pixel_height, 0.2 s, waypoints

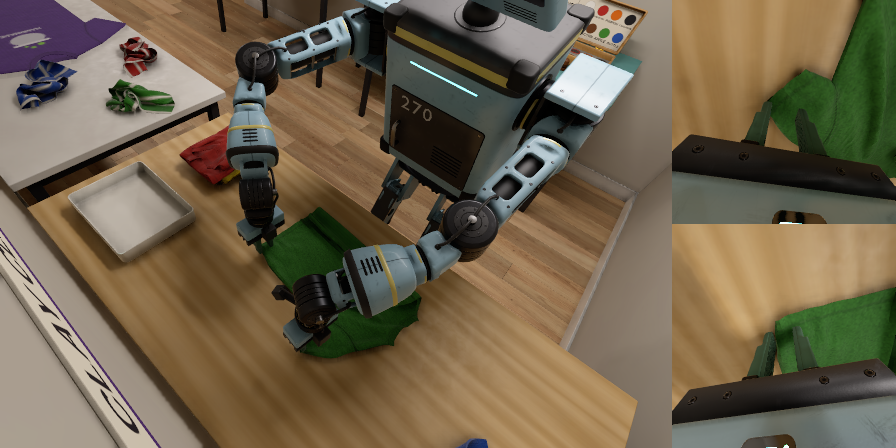R -115 812 562, 2 100 2, 74 -3 67, 24. L 18 807 305, 0 100 1, 75 -1 66, 33. Base. Camera 844, 8 78 62, 100 -10 0

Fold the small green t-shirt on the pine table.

R263247025501500499500 L309341028500500500500 B500500500
